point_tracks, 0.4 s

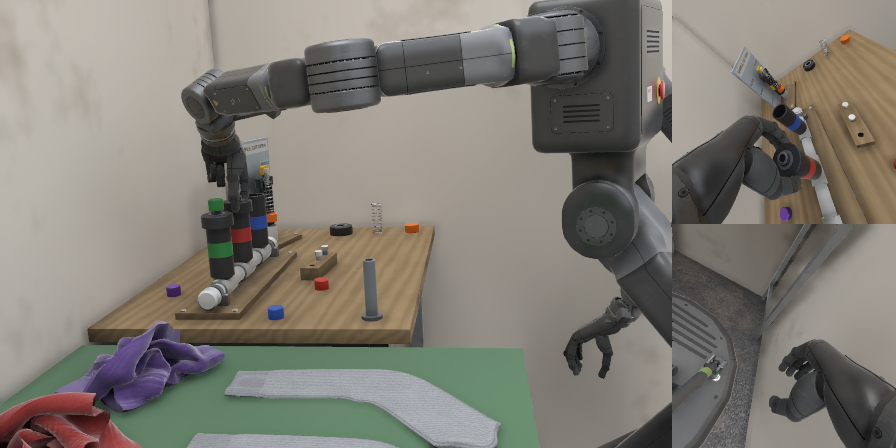R 577 333 1683, 6 98 20, -86 -5 51, 40, tips 15 20 124, 21 74 126, 4 75 125, -12 75 122, -28 77 109. L -181 -41 1354, 5 98 20, 0 20 -98, 46, tips 16 -14 125, 24 -76 125, 6 -76 125, -10 -43 56, -22 -41 51. Base. Camera 1180, -6 -98 -20
0: (588.8, 319.3, 1.659)
1: (602.0, 371.5, 1.668)
2: (574.9, 367.5, 1.698)
3: (0.015, 0.020, 0.124)
4: (0.021, 0.074, 0.126)
5: (0.004, 0.075, 0.125)
6: (-0.012, 0.075, 0.122)
7: (-0.028, 0.077, 0.109)
10: (230.6, 134.9, 1.330)
11: (233.5, 203.7, 1.321)
12: (238.3, 197.5, 1.387)
13: (0.016, -0.014, 0.125)
14: (0.024, -0.076, 0.125)
15: (0.006, -0.076, 0.125)
16: (-0.010, -0.043, 0.056)
17: (-0.022, -0.041, 0.051)
base: (0.000, 0.000, 0.000)

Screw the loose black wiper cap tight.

0: (588.8, 319.3, 1.659)
1: (601.9, 371.5, 1.668)
2: (574.8, 367.5, 1.698)
4: (0.021, 0.075, 0.126)
10: (229.9, 134.7, 1.329)
11: (227.2, 202.9, 1.333)
12: (244.2, 197.7, 1.376)
13: (0.016, -0.037, 0.121)
14: (0.023, -0.064, 0.123)
15: (0.006, -0.064, 0.122)
17: (-0.021, -0.041, 0.052)
